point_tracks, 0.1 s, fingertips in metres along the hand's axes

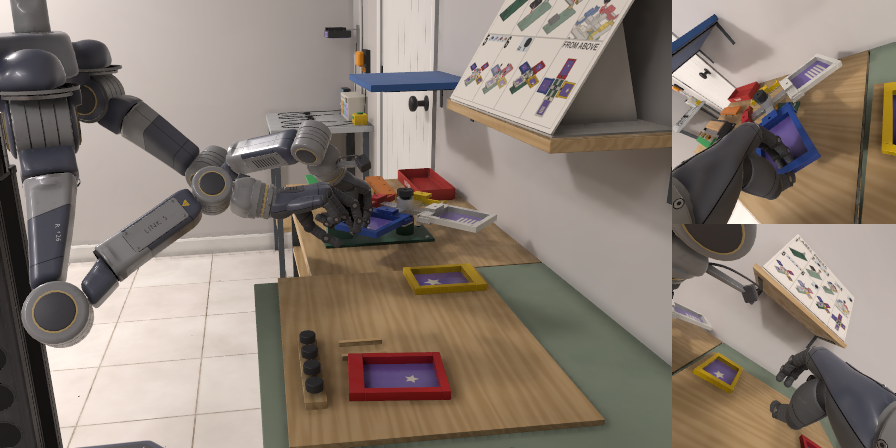R 14 15 1137, 65 71 28, 76 -64 -15, 27, tips 15 26 124, 24 68 125, 6 68 126, -10 40 66, -21 40 59. L 46 4 1411, 7 94 33, -59 31 -74, 7, tips 14 -34 125, 24 -56 125, 7 -56 125, -10 -43 56, -22 -42 51. Base. Camera 517, -2 -95 -31
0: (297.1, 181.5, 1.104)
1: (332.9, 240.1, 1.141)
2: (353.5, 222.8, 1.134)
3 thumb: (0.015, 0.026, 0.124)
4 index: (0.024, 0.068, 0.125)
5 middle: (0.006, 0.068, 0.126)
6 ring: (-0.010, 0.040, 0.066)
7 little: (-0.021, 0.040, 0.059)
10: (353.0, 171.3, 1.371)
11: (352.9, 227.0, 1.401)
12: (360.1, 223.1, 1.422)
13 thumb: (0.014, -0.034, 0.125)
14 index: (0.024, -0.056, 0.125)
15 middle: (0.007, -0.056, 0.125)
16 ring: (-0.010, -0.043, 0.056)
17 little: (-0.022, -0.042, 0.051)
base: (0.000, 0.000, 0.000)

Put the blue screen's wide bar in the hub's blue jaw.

0: (297.2, 181.6, 1.104)
1: (333.0, 240.1, 1.141)
2: (353.6, 222.9, 1.134)
7 little: (-0.022, 0.040, 0.058)
10: (353.1, 171.2, 1.372)
11: (354.0, 226.4, 1.405)
12: (359.2, 223.5, 1.420)
13 thumb: (0.016, -0.049, 0.120)
14 index: (0.023, -0.051, 0.123)
15 middle: (0.006, -0.049, 0.122)
16 ring: (-0.011, -0.043, 0.056)
